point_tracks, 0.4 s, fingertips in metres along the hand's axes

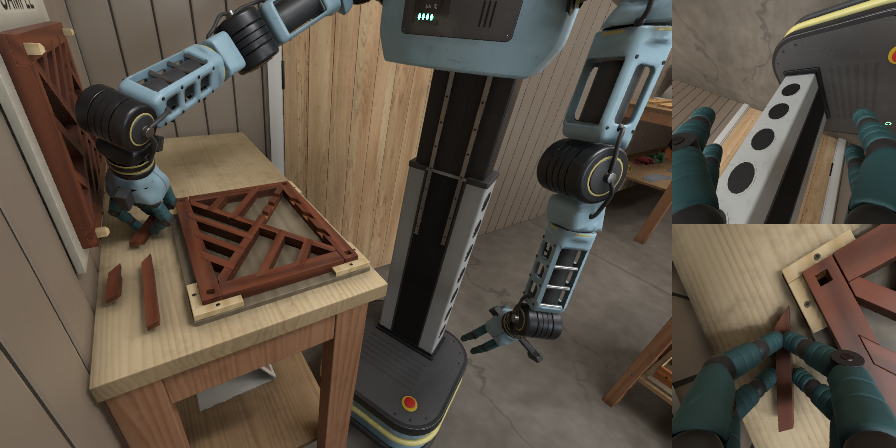R -337 -11 595, -26 56 78, 96 20 18, 0, tips 19 -7 131, 19 5 131, -19 14 131, -19 -13 132. L 398 275 858, 0 37 93, -83 52 -21, 112, tips 19 66 131, 19 -66 131, -19 -66 131, -19 66 131. Base. Camera 1220, 6 -85 -52
0: (134.4, 171.5, 0.501)
1: (142.7, 215.9, 0.593)
2: (154.5, 218.2, 0.597)
3 thumb: (0.019, -0.007, 0.131)
4 index: (0.019, 0.005, 0.131)
5 middle: (-0.019, 0.014, 0.131)
6 ring: (-0.019, -0.013, 0.132)
10: (510.2, 324.4, 0.747)
11: (468.9, 343.4, 0.845)
12: (505.9, 313.6, 0.872)
13 thumb: (0.019, 0.066, 0.131)
14 index: (0.019, -0.066, 0.131)
15 middle: (-0.019, -0.066, 0.131)
16 ring: (-0.019, 0.066, 0.131)
base: (0.000, 0.000, 0.000)

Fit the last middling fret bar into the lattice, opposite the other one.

0: (133.6, 154.9, 0.490)
1: (142.2, 202.8, 0.582)
2: (154.2, 205.2, 0.586)
3 thumb: (0.019, -0.005, 0.129)
4 index: (0.019, 0.001, 0.129)
5 middle: (-0.019, 0.008, 0.129)
6 ring: (-0.019, -0.008, 0.129)
10: (510.1, 324.3, 0.747)
11: (468.9, 343.3, 0.845)
12: (505.8, 313.5, 0.872)
